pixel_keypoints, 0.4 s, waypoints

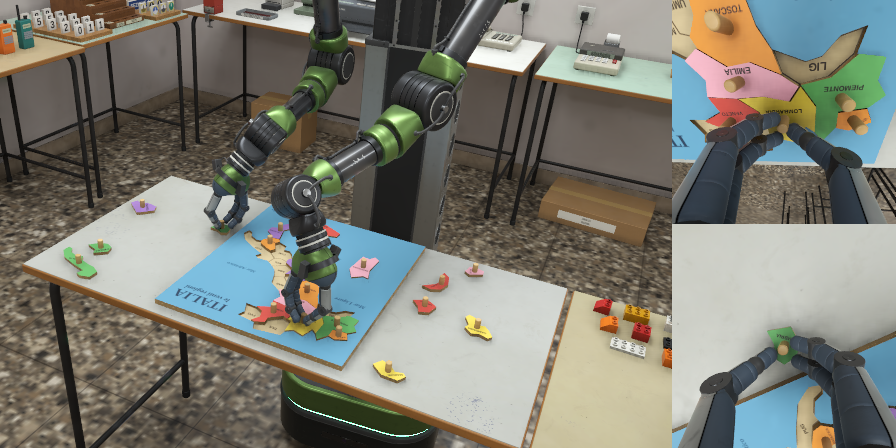R -265 -6 1604, -25 80 55, 74 -21 64, 14, tips 0 -16 145, 12 15 147, -12 15 147. L -62 175 1298, -21 87 45, 80 41 -44, 4, tips 0 11 145, 12 -12 147, -12 -7 146. Base. Camera 828, 6 -87 -49

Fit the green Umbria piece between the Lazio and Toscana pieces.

R396431500384496502392493498t500503499i500495499m500491500 L479556500474641499460628502t500505500i500495500m500495500
